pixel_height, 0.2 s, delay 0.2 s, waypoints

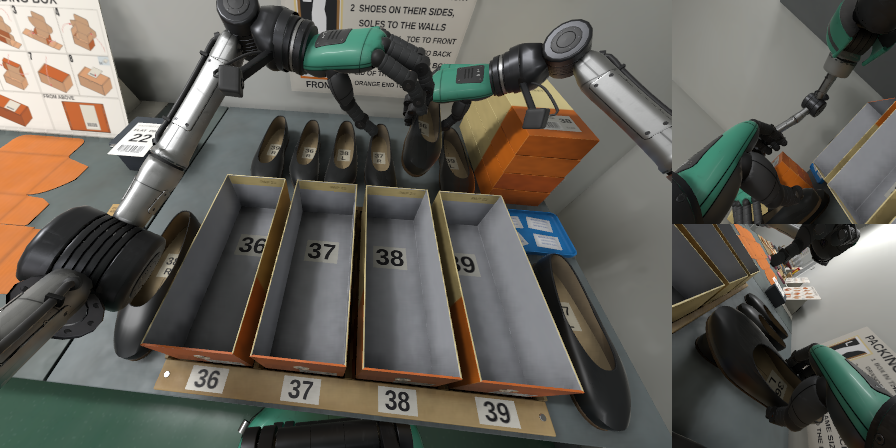R 185 286 476, -17 90 39, -96 -24 14, 48, tips 16 12 125, 20 76 125, 4 73 125, -12 72 121, -27 88 110. L 83 186 326, 66 74 -10, -68 66 33, 63, tips 15 -7 124, 21 -86 126, 4 -86 125, -13 -86 122, -27 -88 109. Base. Head -5 41. Camera 407, 1 80 60, 100 -2 0

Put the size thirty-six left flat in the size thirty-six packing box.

R428110181508509539486t501537491i500478495m501489497r500497500l500501500 L393114221500500500499t500500500i500500500m500500499r500501500 B500500500
